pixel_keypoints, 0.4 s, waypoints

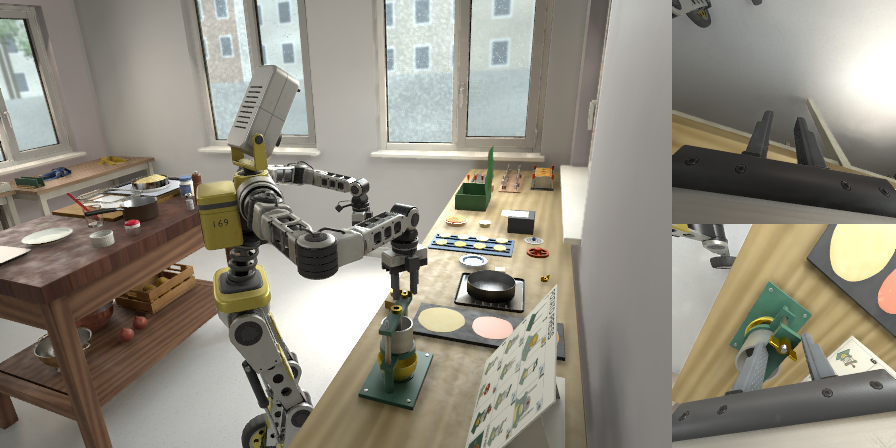R 181 178 1203, 6 94 34, 90 -20 39, 44. L 102 58 1794, 7 94 34, 27 -35 90, 28. Base. Camera 807, -6 -94 -35

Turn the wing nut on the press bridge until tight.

R567538500556605502577597499 L523477500526517500524524500 B499500499
